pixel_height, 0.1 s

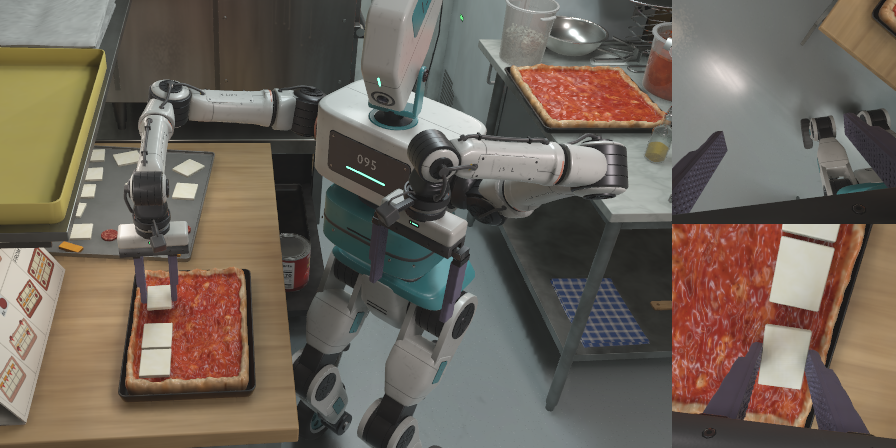R -288 1046 1159, 0 100 0, -98 0 -18, 47. L 176 810 933, 0 100 0, -78 0 63, 128. Base. Camera 1114, 4 59 81, 100 -7 0

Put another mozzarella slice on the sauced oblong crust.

R159301058500506500499 L409292303 B500500500
